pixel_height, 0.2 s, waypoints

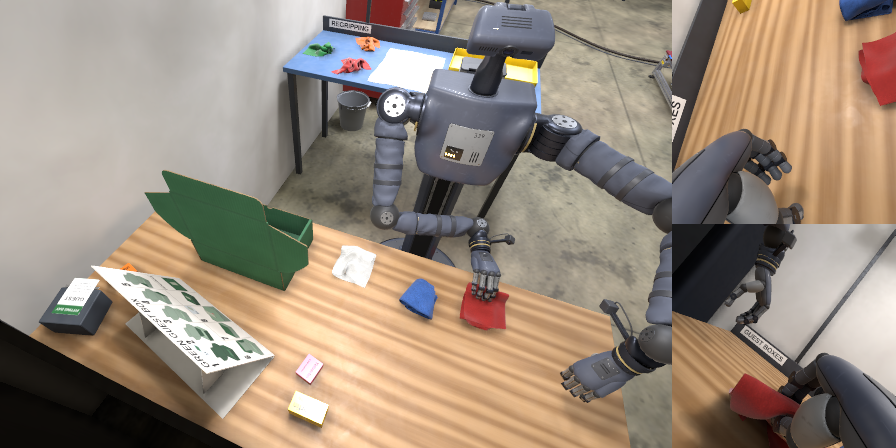R 481 906 486, -6 73 -68, -6 -68 -73, 1, tips 16 39 123, 21 55 125, 4 55 124, -12 51 122, -28 53 109. L 617 848 244, 33 94 10, 90 -34 28, 35, tips 15 -22 124, 21 -72 126, 4 -72 126, -12 -72 121, -28 -74 109. Base. Camera 962, 2 76 65, 100 -2 0

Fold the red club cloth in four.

R482289043488500501499t501507498i500494498m500499500r500500500l500501500 L578374114500500500501t500500500i500500500m500500500r500500500l500500500 B500500500
